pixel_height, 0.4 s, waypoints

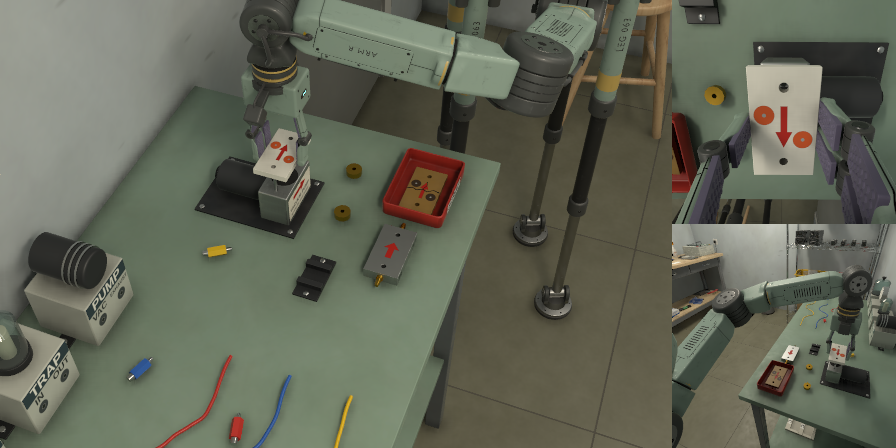R -98 933 973, 0 100 0, -93 0 36, 53. Base. Camera 1057, -1 75 66, 100 2 0

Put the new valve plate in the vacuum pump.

R281152116500500500494 B500500500
